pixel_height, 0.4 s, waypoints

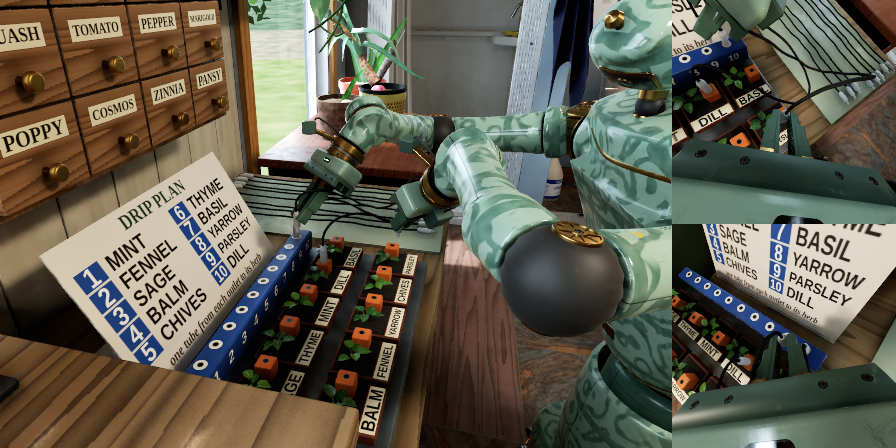R -66 365 784, -59 73 -35, -50 1 87, 11. L 113 363 747, -33 73 60, 87 -1 50, 11. Base. Camera 463, 0 44 90, 100 1 0

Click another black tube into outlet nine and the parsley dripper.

R292225080500500500489 L395226082500500500489 B500500500
